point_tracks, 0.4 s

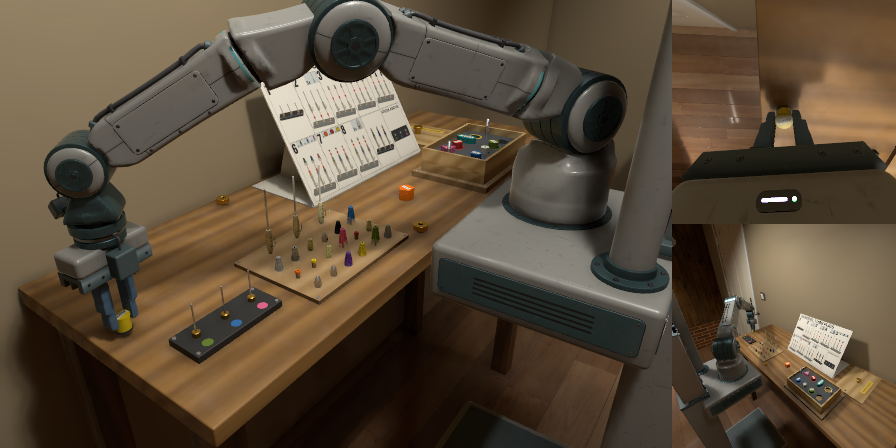R -302 127 750, 2 89 45, 51 -40 76, 23. Base. Camera 480, -3 -89 -46
0: (100.4, 238.1, 0.696)
1: (106.3, 321.8, 0.734)
2: (131.5, 305.4, 0.767)
base: (0.000, 0.000, 0.000)

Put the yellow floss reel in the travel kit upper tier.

0: (119.5, 184.2, 0.707)
1: (130.7, 265.7, 0.753)
2: (142.6, 258.8, 0.769)
